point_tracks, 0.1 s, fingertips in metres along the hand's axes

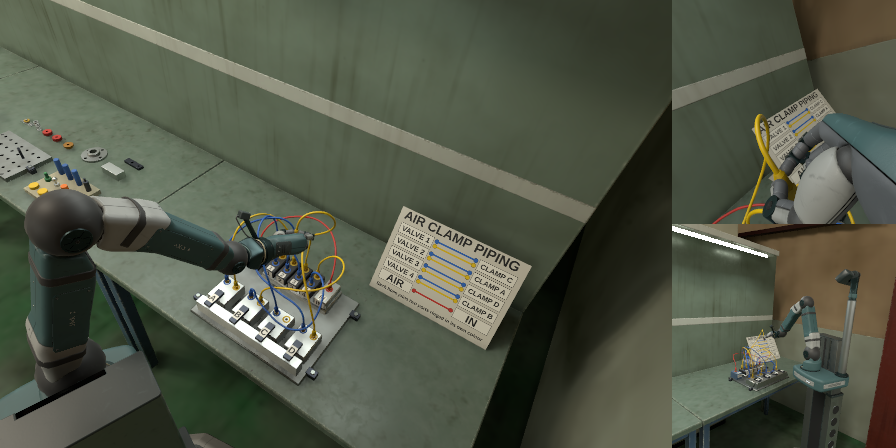R -102 23 1119, 8 -23 97, 99 11 -6, 2, tips 18 34 106, 19 57 108, 6 45 62. Base. Camera 1156, 9 -71 -70
0: (287.9, 244.5, 1.002)
1: (292.4, 231.3, 1.119)
2: (300.5, 232.1, 1.118)
3 thumb: (0.018, 0.034, 0.106)
4 index: (0.019, 0.057, 0.108)
5 middle: (0.006, 0.045, 0.062)
base: (0.000, 0.000, 0.000)

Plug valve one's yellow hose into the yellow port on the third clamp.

0: (283.9, 247.4, 1.002)
1: (289.3, 233.8, 1.118)
2: (296.7, 234.7, 1.117)
3 thumb: (0.019, 0.043, 0.101)
4 index: (0.020, 0.046, 0.101)
